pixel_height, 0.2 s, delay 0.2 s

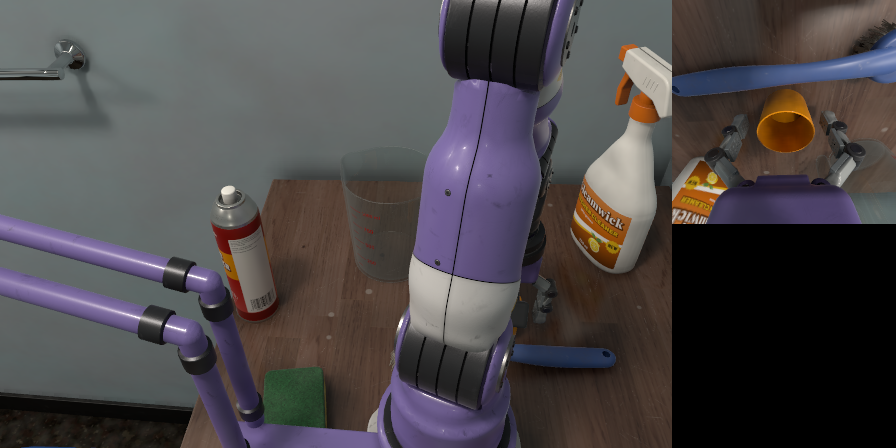R 150 530 419, 0 100 0, -99 0 13, 82. Camera 556, -5 66 75, 100 8 0

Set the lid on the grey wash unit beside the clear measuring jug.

R494321014500500500500
